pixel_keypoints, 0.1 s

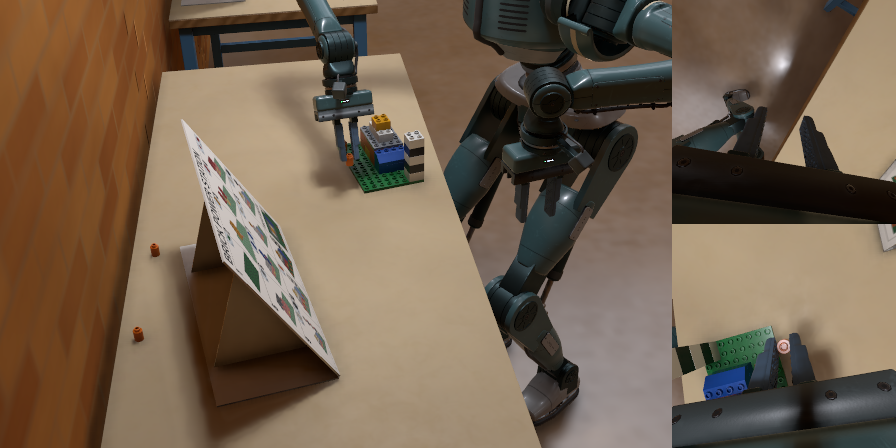R 26 -138 1755, 13 97 21, -97 16 -16, 14. L 319 -22 1414, 5 81 58, -96 20 -21, 39. Base. Camera 977, -4 -82 -58

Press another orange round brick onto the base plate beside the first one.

R500292526517376527505381525 L704381500 B500500500
